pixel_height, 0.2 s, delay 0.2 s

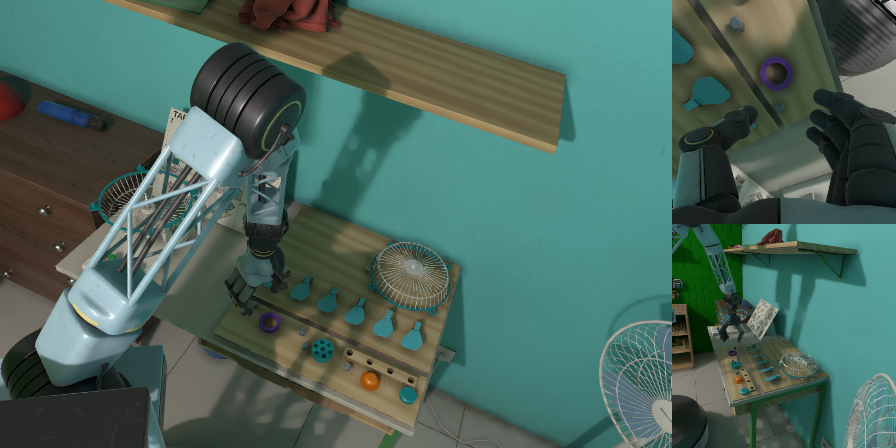R -56 1041 738, -2 100 -1, -81 -2 -58, 72, tips 0 -48 176, 30 46 178, 0 47 178, -30 46 178. Camera 1151, 10 71 70, 99 -14 0

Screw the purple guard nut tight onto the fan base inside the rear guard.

R269309074500484499503t500499500i500501500m500501500r500501500
